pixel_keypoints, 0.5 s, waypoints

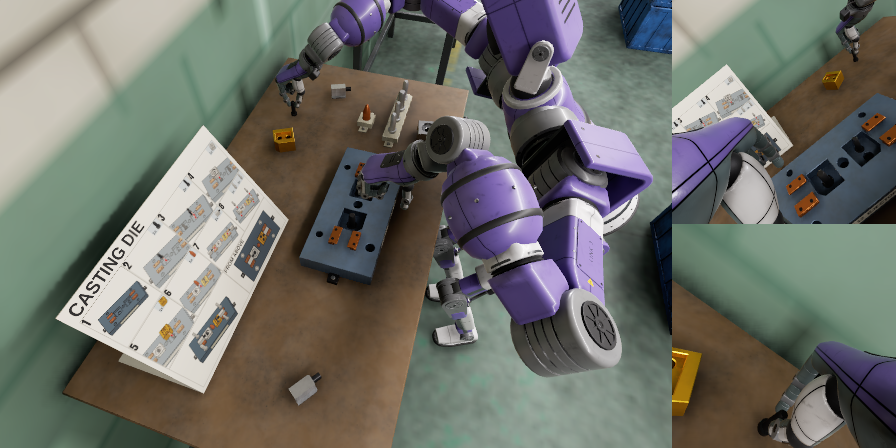R -127 -355 1148, 1 56 83, -95 -25 19, 1, tips 15 34 124, 16 57 126, 7 43 70, -10 40 62. L 90 -53 764, 2 57 82, 92 32 -24, 49, tips 15 -2 125, 15 -91 126, 6 -43 74, -10 -40 66. Base. Camera 792, -2 -57 -82

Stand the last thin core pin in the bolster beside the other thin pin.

R467268415473327424469327421t501508498i501493498m500501496r500501498 L551391500561465501531451499t500500500i500500500m500500499r500500500 B500500500
